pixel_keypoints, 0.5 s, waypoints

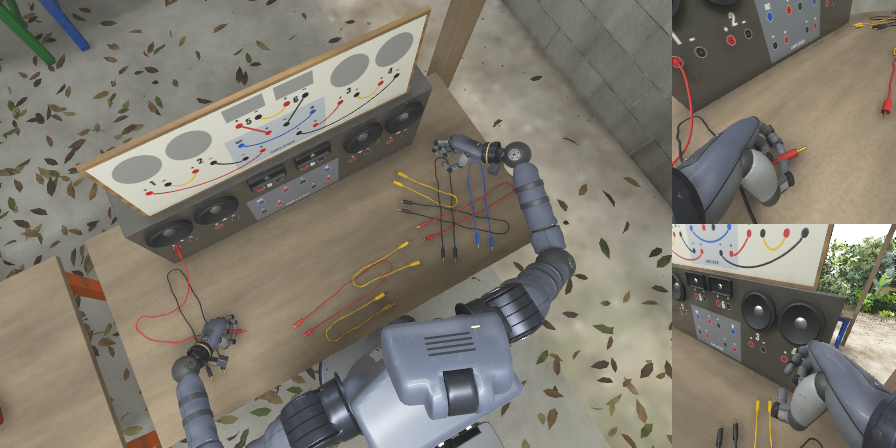R 309 -190 1257, -57 37 73, -62 -78 -9, 11, tips 17 29 106, 18 65 108, 6 43 74, -10 40 66, -22 40 59. L -316 338 1316, 40 25 88, 4 96 -29, 0, tips 18 -36 106, 19 -56 108, 6 -44 65, -10 -41 57, -21 -41 52. Base. Camera 1355, 0 -29 -96

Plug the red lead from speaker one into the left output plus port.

R632375500604413500596397499t500500501i499500500m500500500r500500500l500500500 L376644484403652482402642484t503477484i505523482m500499498r500497498l500499499 B500500500
